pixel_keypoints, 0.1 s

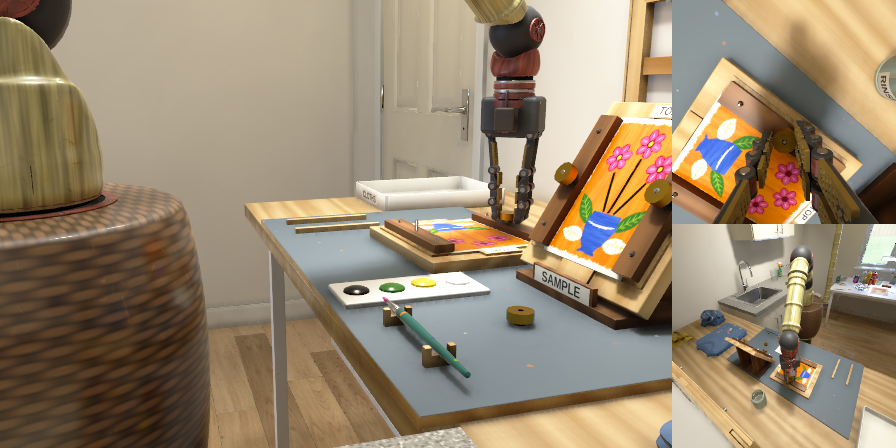R 283 -26 1048, 2 98 22, 85 10 -52, 27. Base. Camera 270, -1 -98 -21

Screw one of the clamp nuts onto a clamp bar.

R674365499654472506689478492 B500500500
